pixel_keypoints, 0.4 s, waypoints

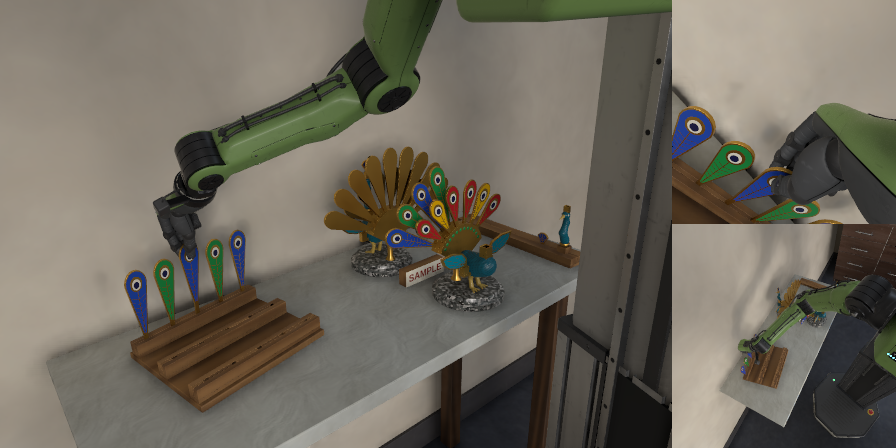R -260 45 933, 10 83 55, -74 -31 60, 0, tips 15 40 124, 24 54 126, 6 54 126, -10 37 60. Base. Camera 1317, -6 -93 -37

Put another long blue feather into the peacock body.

R301345353325453374318446374t502512496i499496499m499495498r500500500 B500500500
